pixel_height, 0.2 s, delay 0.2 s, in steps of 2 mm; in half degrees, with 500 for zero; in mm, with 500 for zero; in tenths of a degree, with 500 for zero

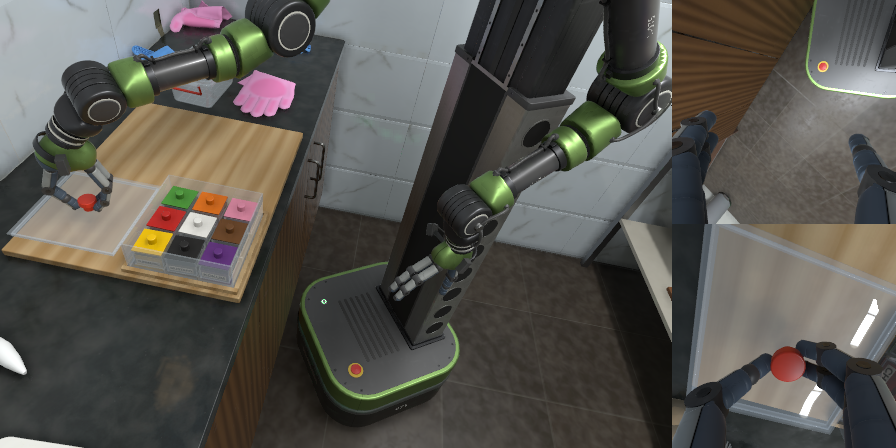R -402 614 609, 0 100 0, 96 0 27, 21, tips 0 -18 144, 12 20 146, -12 20 146. L 278 750 563, -34 93 -15, 85 37 36, 126, tips 0 75 145, 12 -74 147, -12 -74 147. Base. Camera 1537, 9 71 70, 99 -12 0

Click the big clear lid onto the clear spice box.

R093180499500500500485t500514495i500487496m500489497 L421289394500500500500 B500500500
